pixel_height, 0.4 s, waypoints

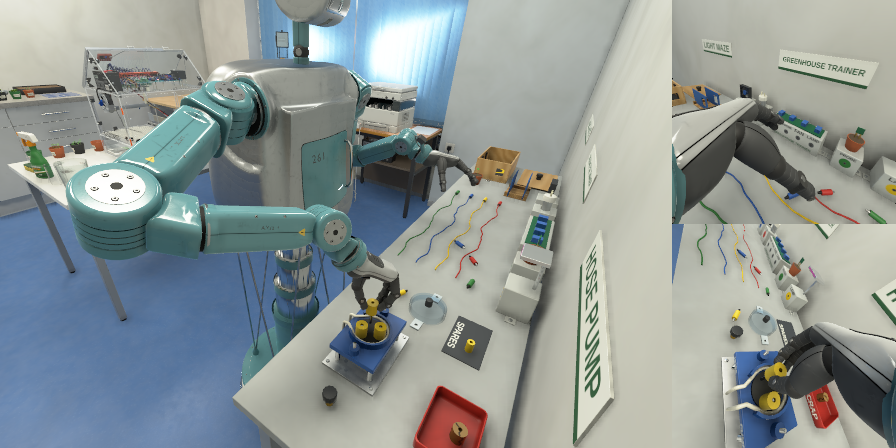R 92 456 480, 0 100 0, 98 0 19, 16, tips 16 30 124, 24 62 125, 6 61 125. L 403 373 933, 33 63 -70, -93 11 -34, 96, tips 15 12 123, 21 -106 124, 4 -106 125. Base. Camera 575, 2 49 87, 100 -4 0

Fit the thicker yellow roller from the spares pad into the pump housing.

R371306107500500500486t501511497i499494498m500494498 L458184202 B500500500
